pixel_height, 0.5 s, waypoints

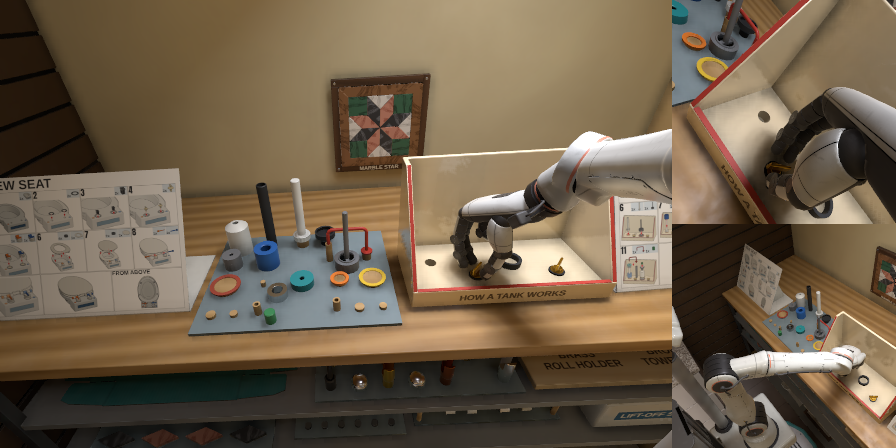R 268 467 541, 0 100 0, -45 1 89, 25, tips 21 43 177, 34 90 178, 9 89 178, -14 57 93, -31 56 84. Base. Camera 531, -3 54 84, 100 5 0

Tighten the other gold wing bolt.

R476263064500500500484t500509500i500491500m500491500r500500500l501500500 B500500500
